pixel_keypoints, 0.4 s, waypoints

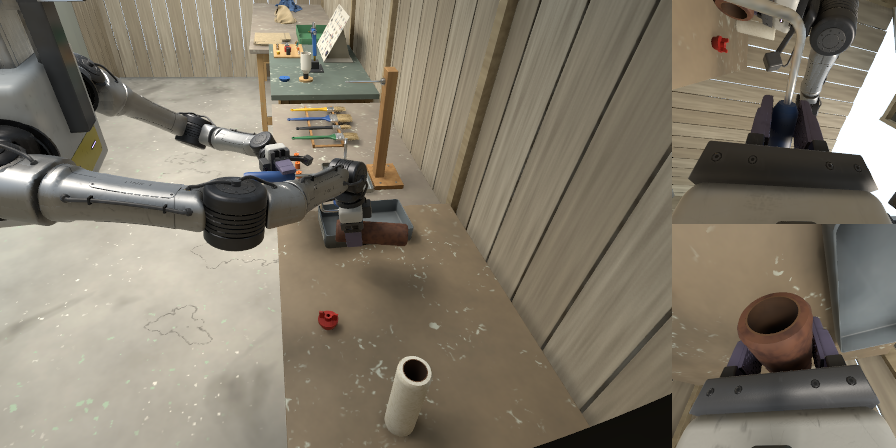R 47 24 996, 13 78 61, 4 -62 78, 57. L -125 -123 1014, 46 56 -69, 5 -80 -60, 28. Base. Camera 753, 4 -78 -62

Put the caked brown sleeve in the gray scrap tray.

R512455499517525504517501496 L436398501451423508452434492 B500500605
